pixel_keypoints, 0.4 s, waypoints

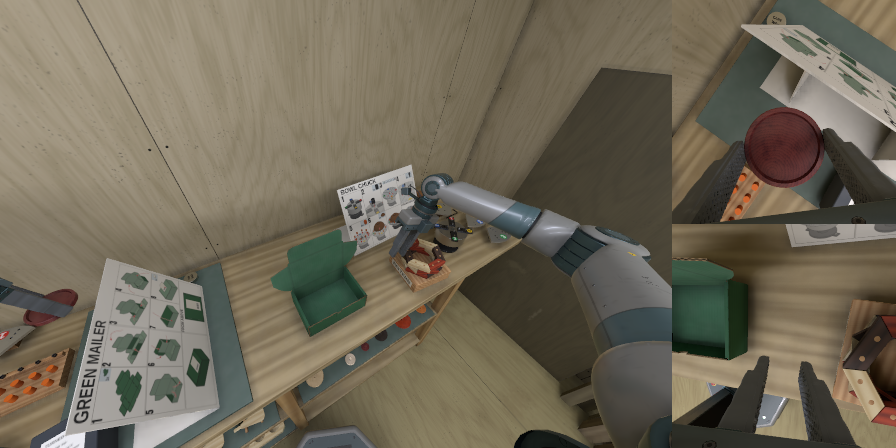R 213 97 774, -28 79 55, 87 -2 49, 34. L -661 184 514, 5 59 81, 95 21 -21, 87. Base. Camera 773, 0 -74 -67

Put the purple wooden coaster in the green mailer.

R577500500 L182557436267598460228589438 B500500500
